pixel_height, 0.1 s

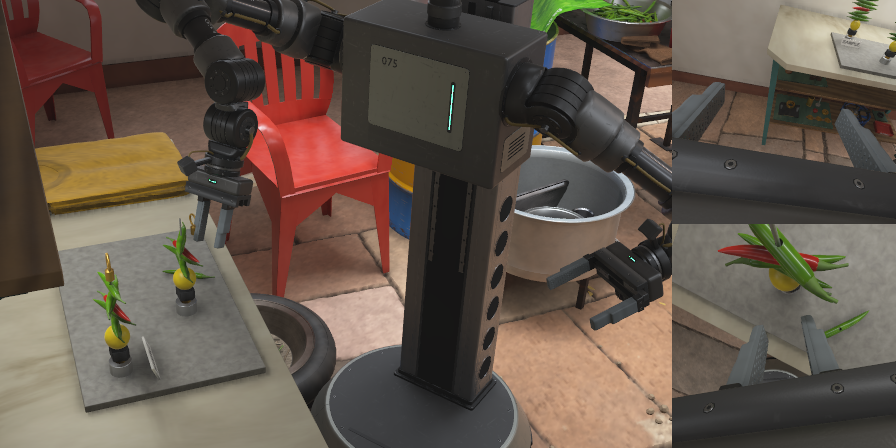R -208 899 1437, -19 93 -32, -87 0 50, 34. L 389 844 1186, -89 30 -35, -36 4 93, 110. Camera 1040, 1 52 86, 100 -2 0

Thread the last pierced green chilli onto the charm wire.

R208239130497480501500 L575300195
